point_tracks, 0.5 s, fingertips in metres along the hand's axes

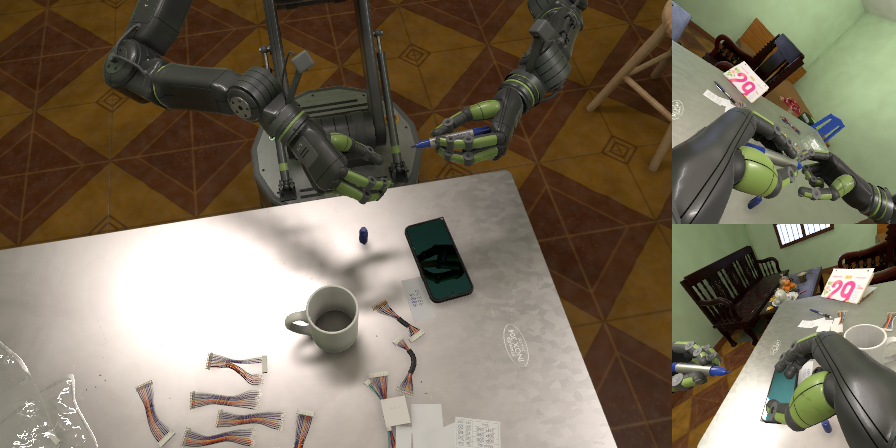R 66 -80 931, 85 18 49, 14 83 -53, 34, tips 15 23 125, 24 72 126, 6 71 125, -10 41 66, -22 39 59. L 160 -128 904, -97 22 3, -17 -84 51, 6, tips 15 -36 124, 24 -56 125, 6 -58 125, -10 -43 56, -22 -42 51. Camera 1689, -4 -51 -86
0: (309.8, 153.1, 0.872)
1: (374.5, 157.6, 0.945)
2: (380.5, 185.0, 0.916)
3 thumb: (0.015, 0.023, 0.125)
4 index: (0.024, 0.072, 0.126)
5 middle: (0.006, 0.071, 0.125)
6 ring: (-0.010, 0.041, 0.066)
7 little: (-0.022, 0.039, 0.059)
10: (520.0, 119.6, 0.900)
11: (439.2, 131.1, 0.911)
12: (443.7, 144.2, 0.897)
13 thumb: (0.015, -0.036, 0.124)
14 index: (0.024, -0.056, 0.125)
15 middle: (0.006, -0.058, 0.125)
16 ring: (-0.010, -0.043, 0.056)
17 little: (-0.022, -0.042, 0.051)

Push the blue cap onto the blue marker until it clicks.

0: (322.7, 150.7, 0.856)
1: (366.5, 169.1, 0.958)
2: (374.1, 196.3, 0.929)
3 thumb: (0.015, 0.022, 0.125)
7 little: (-0.021, 0.039, 0.060)
10: (520.1, 119.6, 0.900)
11: (439.8, 132.6, 0.909)
12: (443.3, 142.8, 0.899)
13 thumb: (0.015, -0.046, 0.121)
14 index: (0.023, -0.052, 0.124)
15 middle: (0.005, -0.053, 0.122)
17 little: (-0.021, -0.042, 0.051)
